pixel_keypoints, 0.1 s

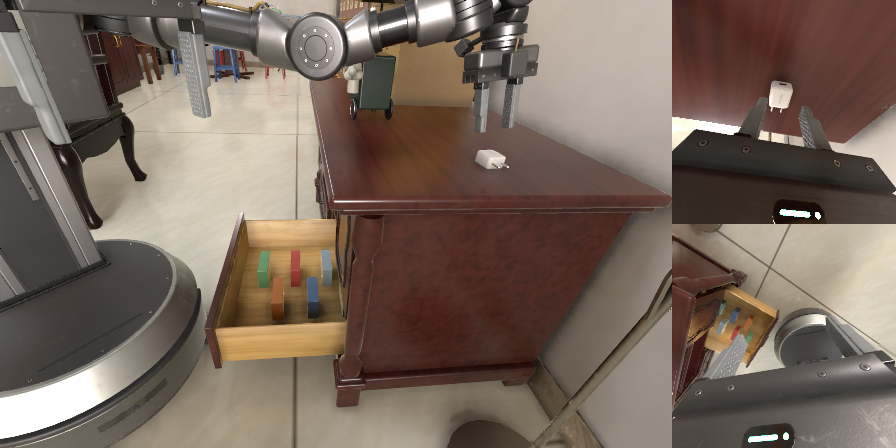R -177 -99 278, -5 84 55, -63 40 -67, 110. L 292 -186 575, 11 90 41, 97 -19 15, 46. Camera 720, 5 -84 -55

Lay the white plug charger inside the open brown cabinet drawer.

R251103501 L661256508674359509635369505
